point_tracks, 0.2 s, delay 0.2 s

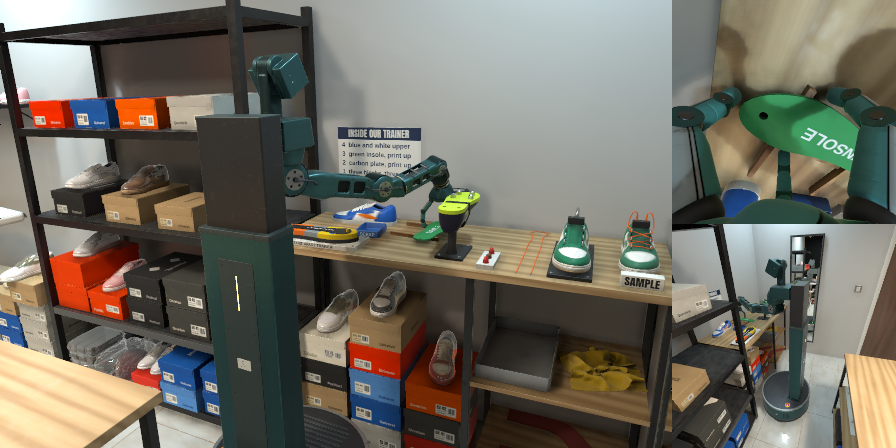R 400 0 1940, 4 96 27, -54 25 -80, 110, tips 0 -63 152, 55 32 153, -55 32 153. Base. Camera 559, -3 -96 -27
0: (441.2, 192.0, 1.908)
1: (446.9, 218.9, 1.992)
2: (434.0, 227.4, 1.888)
3: (0.000, -0.063, 0.152)
4: (0.055, 0.032, 0.153)
5: (-0.055, 0.032, 0.153)
base: (0.000, 0.000, 0.000)

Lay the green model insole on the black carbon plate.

0: (441.3, 192.0, 1.908)
1: (446.1, 219.5, 1.985)
2: (435.0, 226.8, 1.896)
3: (0.000, -0.054, 0.153)
4: (0.044, 0.026, 0.153)
5: (-0.045, 0.026, 0.153)
